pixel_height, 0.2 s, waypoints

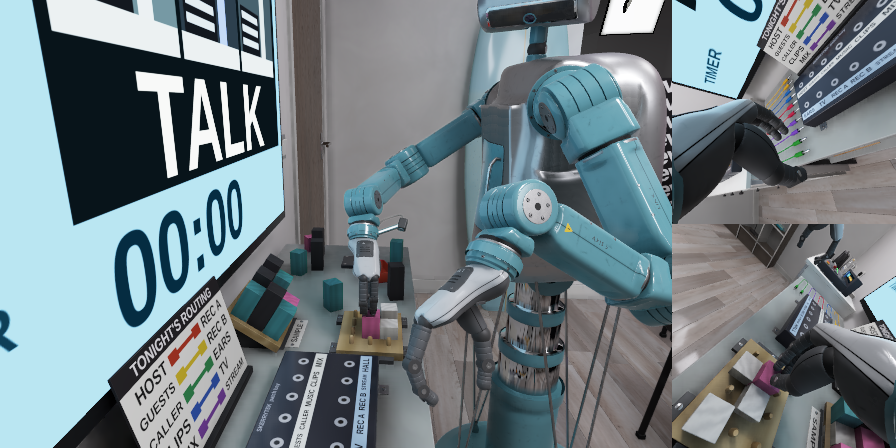R 65 401 803, 3 100 1, -12 1 -99, 5, tips 15 36 124, 21 57 125, 4 56 125. L 135 316 433, 10 94 -33, 96 0 28, 58, tips 15 -10 124, 21 -83 125, 4 -84 125. Base. Camera 482, 0 27 96, 100 1 0

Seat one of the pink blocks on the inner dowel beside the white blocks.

R370313061502500499502t500499500i500502500m500504501 L453384165500500500500t500500500i500500500 B500500500
